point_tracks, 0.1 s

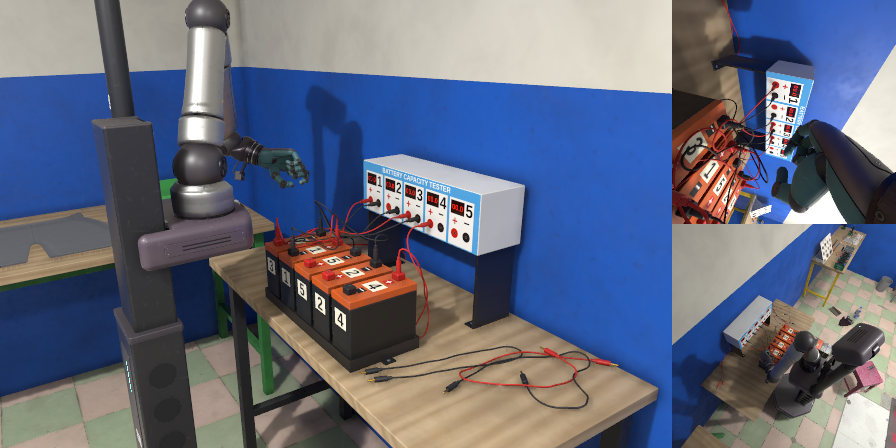R -101 -104 1473, 52 68 -51, 83 -26 50, 8, tips 17 30 106, 18 63 108, 6 44 74, -10 40 66, -21 39 60. Base. Camera 1502, -2 -95 -32
0: (276.8, 156.9, 1.535)
1: (293.1, 185.6, 1.466)
2: (302.1, 183.3, 1.481)
3: (0.017, 0.030, 0.106)
4: (0.018, 0.063, 0.108)
5: (0.006, 0.044, 0.074)
6: (-0.010, 0.040, 0.066)
7: (-0.021, 0.039, 0.060)
base: (0.000, 0.000, 0.000)

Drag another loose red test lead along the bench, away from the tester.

0: (282.8, 151.5, 1.519)
1: (299.5, 183.6, 1.461)
2: (308.3, 181.3, 1.476)
4: (0.017, 0.063, 0.108)
6: (-0.010, 0.040, 0.065)
